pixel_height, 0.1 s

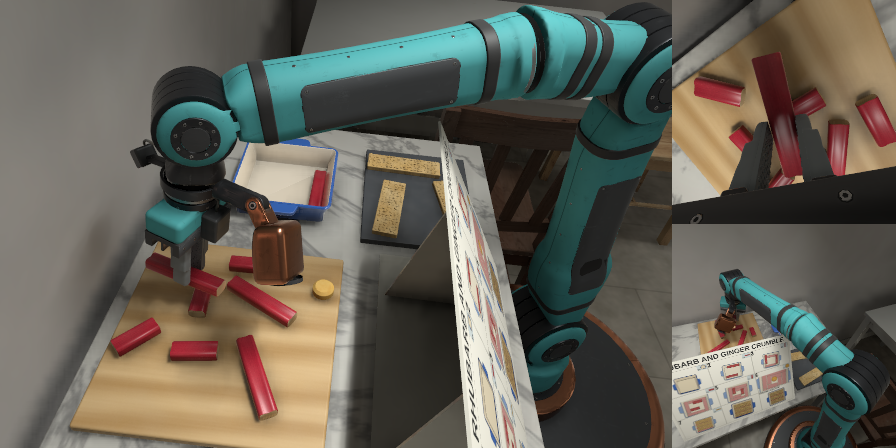R -156 513 433, -13 99 -8, 39 13 91, 23. Base. Camera 606, 5 69 72, 100 -7 0

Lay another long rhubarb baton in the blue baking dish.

R202243094495523503494 B500500500
